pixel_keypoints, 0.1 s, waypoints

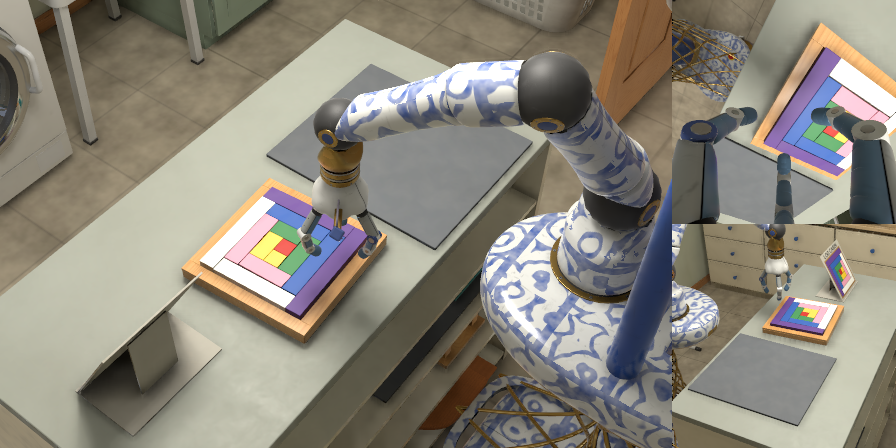R 7 25 1565, 1 67 75, -84 -40 37, 70, tips 0 -43 147, 37 22 145, -37 22 145. Base. Camera 1315, -1 -66 -75

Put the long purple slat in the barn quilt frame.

R517420481540517482495485482t500501498i500500501m500500500
